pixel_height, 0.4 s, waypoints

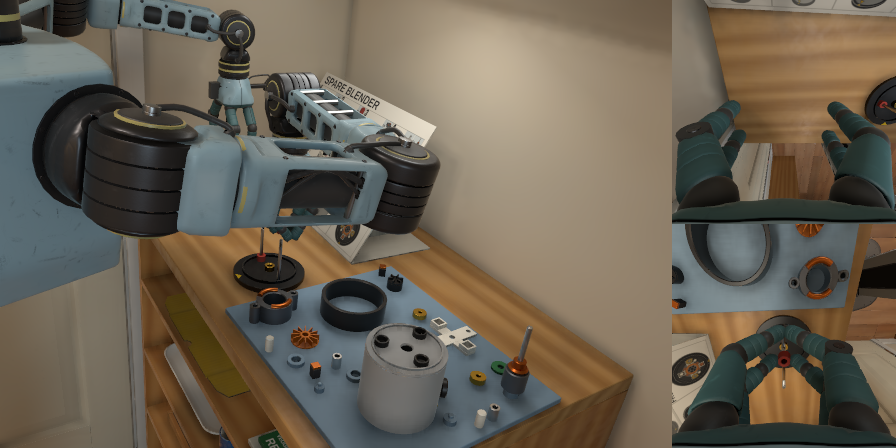R -34 455 899, 3 100 -5, -85 0 -52, 0, tips 19 -5 130, 19 8 130, -19 14 131, -19 -14 131. L -171 417 1191, 0 100 -1, 52 -1 -85, 91, tips 18 53 131, 19 -54 131, -19 -53 131, -19 53 131. Base. Camera 577, 5 44 90, 99 -10 0

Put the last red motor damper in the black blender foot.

R285234110500500500501t500503499i500497499m500495498r500505498 L231140160500500500501i500500500m500500500r500500500 B500500500
